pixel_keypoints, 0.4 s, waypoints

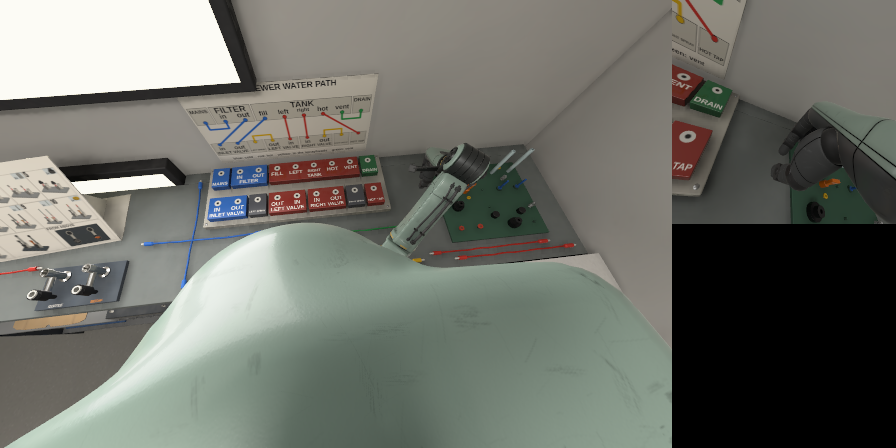R 288 -148 744, 0 41 91, 24 -89 40, 8, tips 19 37 149, 21 75 150, 8 52 90, -13 49 80. Base. Camera 1641, 0 -41 -91

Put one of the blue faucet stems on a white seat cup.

R648391515627431516627425510t500500500i500500500m500500499r500500500 B500500501
